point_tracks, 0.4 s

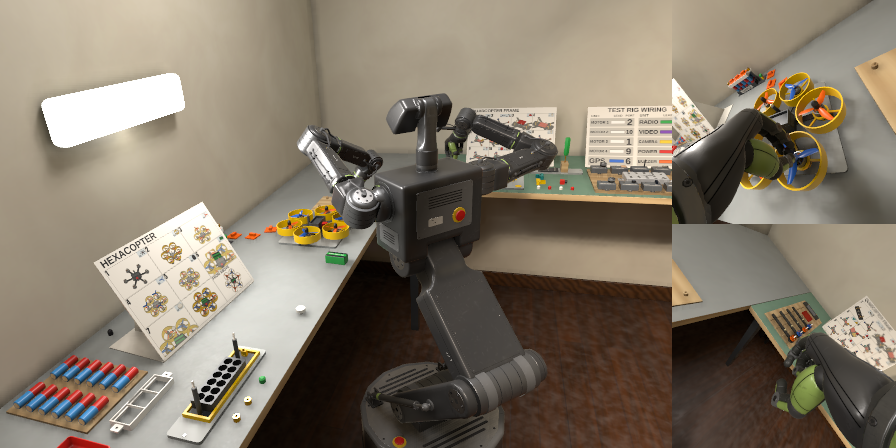R 465 -248 1960, 7 91 40, -11 -39 91, 11, tips 17 29 106, 18 65 108, 6 44 74, -10 40 66, -21 39 59. L 29 -59 1877, 0 92 39, 100 -2 3, 4, tips 16 -35 124, 24 -55 125, 5 -54 125, -10 -43 56, -22 -42 50. Base. Camera 1590, -8 -92 -39
0: (450.9, 132.2, 1.912)
1: (451.4, 162.6, 1.946)
2: (448.9, 160.5, 1.974)
3: (0.017, 0.029, 0.106)
4: (0.018, 0.065, 0.108)
5: (0.006, 0.044, 0.074)
6: (-0.010, 0.040, 0.066)
7: (-0.021, 0.039, 0.059)
10: (342.5, 178.2, 1.830)
11: (345.6, 207.8, 1.878)
12: (339.3, 207.9, 1.877)
13: (0.016, -0.035, 0.124)
14: (0.024, -0.055, 0.125)
15: (0.005, -0.054, 0.125)
16: (-0.010, -0.043, 0.056)
17: (-0.022, -0.042, 0.050)
base: (0.000, 0.000, 0.000)

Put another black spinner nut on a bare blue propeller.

0: (451.0, 132.2, 1.912)
1: (451.5, 162.6, 1.946)
2: (449.0, 160.5, 1.974)
4: (0.017, 0.065, 0.108)
5: (0.006, 0.044, 0.073)
10: (342.9, 179.3, 1.831)
11: (345.4, 208.9, 1.878)
12: (340.2, 209.0, 1.878)
13: (0.016, -0.043, 0.122)
14: (0.023, -0.050, 0.123)
15: (0.005, -0.051, 0.123)
16: (-0.010, -0.043, 0.055)
